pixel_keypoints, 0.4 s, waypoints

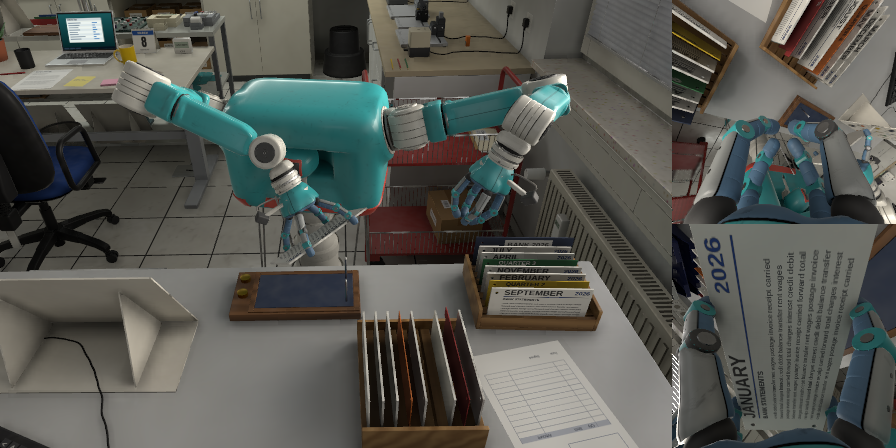R -31 33 1056, 50 84 18, 20 -32 93, 126, tips 0 -82 117, 81 0 117, 0 82 117, -83 0 117. L 255 -16 989, -40 78 48, -15 46 -87, 18, tips 0 15 123, 16 0 123, 0 -16 123, -15 0 123. Base. Camera 1583, -2 -82 -57

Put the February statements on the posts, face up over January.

R438454512432554550470507522t499508504i489498505m499489505r516498507 L692439539675524541664509536t500499500i500500500m500500500r500500500 B500500500
